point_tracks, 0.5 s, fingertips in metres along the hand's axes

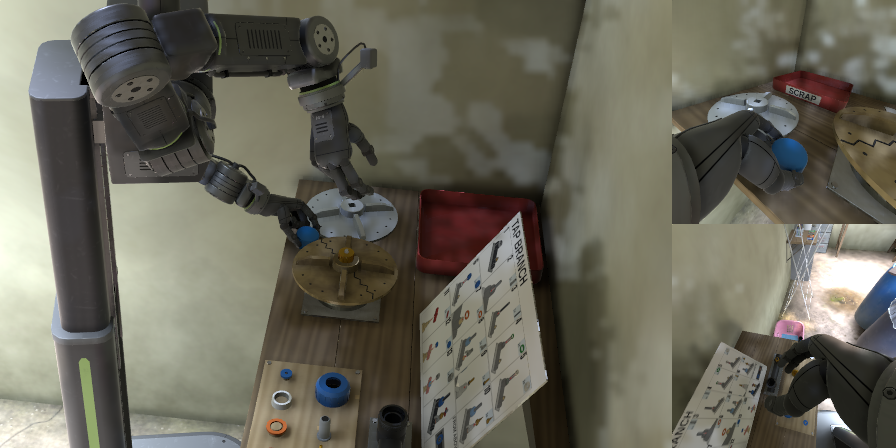R 45 -69 1411, 56 53 64, -23 84 -50, 40, tips 12 13 104, 20 66 105, 5 66 105, -8 34 55, -18 32 50. L -60 27 2066, 50 87 0, -68 40 -61, 27, tips 13 -13 104, 13 -66 105, 5 -38 53, -9 -36 47, -19 -35 42. Base. Camera 1279, 6 -80 -59
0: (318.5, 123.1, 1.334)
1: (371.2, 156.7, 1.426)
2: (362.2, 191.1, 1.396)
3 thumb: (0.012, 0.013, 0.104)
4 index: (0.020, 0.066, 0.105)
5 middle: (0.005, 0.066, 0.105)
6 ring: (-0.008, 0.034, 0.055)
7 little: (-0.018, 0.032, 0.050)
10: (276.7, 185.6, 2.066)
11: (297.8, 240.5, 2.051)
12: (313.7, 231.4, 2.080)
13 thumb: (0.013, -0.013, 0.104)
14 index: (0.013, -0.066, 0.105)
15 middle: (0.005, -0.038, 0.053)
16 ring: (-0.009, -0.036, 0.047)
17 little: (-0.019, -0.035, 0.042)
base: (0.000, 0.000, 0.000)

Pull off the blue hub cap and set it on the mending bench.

0: (318.6, 123.0, 1.335)
1: (371.3, 156.6, 1.426)
2: (362.3, 191.0, 1.396)
3 thumb: (0.013, 0.013, 0.104)
10: (276.6, 192.4, 2.076)
11: (297.3, 247.3, 2.062)
12: (313.5, 237.8, 2.091)
13 thumb: (0.013, -0.012, 0.104)
14 index: (0.013, -0.067, 0.105)
17 little: (-0.018, -0.035, 0.042)
